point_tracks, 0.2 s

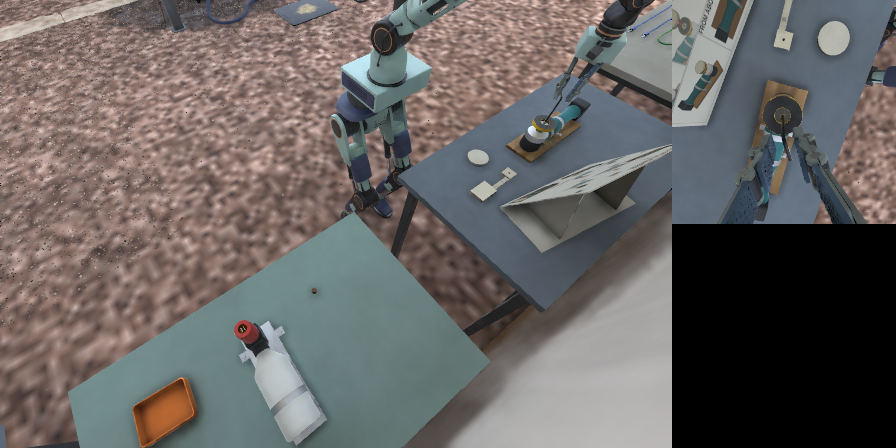R 739 -423 974, 1 52 86, -91 -34 22, 26. Base. Camera 1690, -2 -52 -86
0: (590.5, 55.1, 0.871)
1: (571.9, 93.8, 0.969)
2: (556.5, 90.3, 0.979)
base: (0.000, 0.000, 0.000)

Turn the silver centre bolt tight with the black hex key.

0: (588.0, 59.0, 0.880)
1: (565.5, 96.0, 0.981)
2: (558.8, 94.4, 0.985)
